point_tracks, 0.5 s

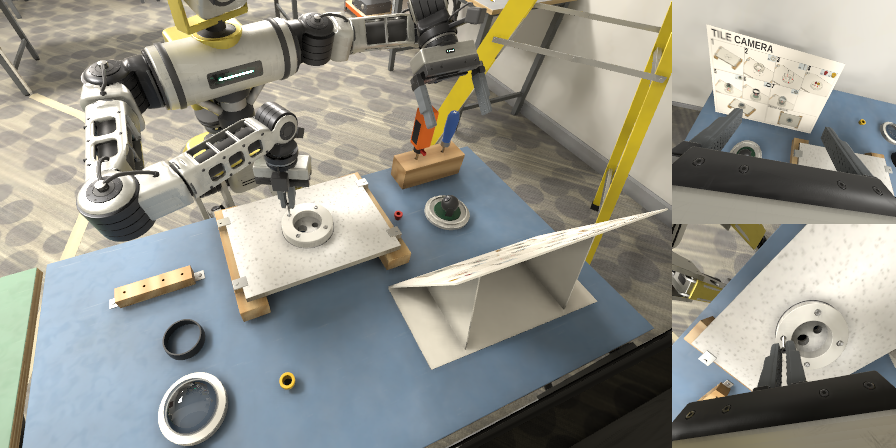R -109 -50 794, 0 64 77, 100 6 -5, 8. L 226 -203 645, 28 96 4, -93 29 -24, 110. Base. Camera 705, 1 -64 -77
0: (280.9, 160.0, 0.701)
1: (280.9, 200.6, 0.795)
2: (293.0, 201.4, 0.793)
10: (439.9, 49.3, 0.640)
11: (427.2, 120.5, 0.629)
12: (486.5, 105.8, 0.661)
base: (0.000, 0.000, 0.000)

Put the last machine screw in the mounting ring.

0: (281.7, 165.2, 0.711)
1: (283.3, 204.8, 0.804)
2: (292.0, 205.3, 0.803)
